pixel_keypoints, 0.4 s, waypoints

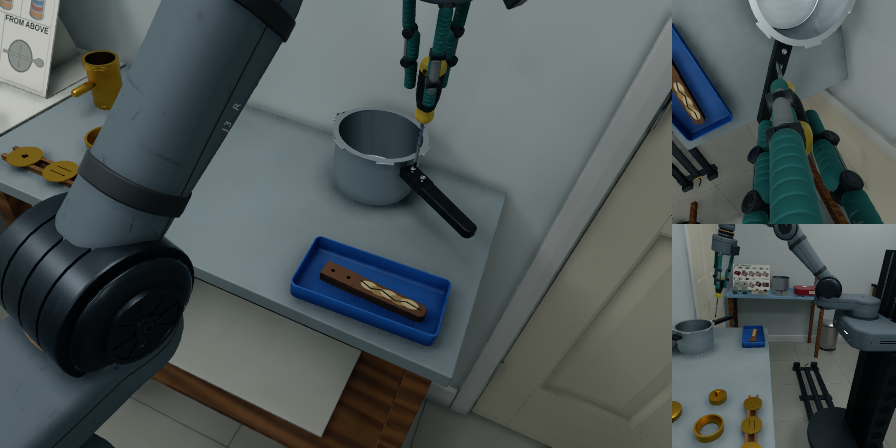R 122 -187 664, 2 59 81, 0 -81 59, 33. Base. Camera 592, 10 -71 -69

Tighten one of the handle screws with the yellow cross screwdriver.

R601168533590298545588284514
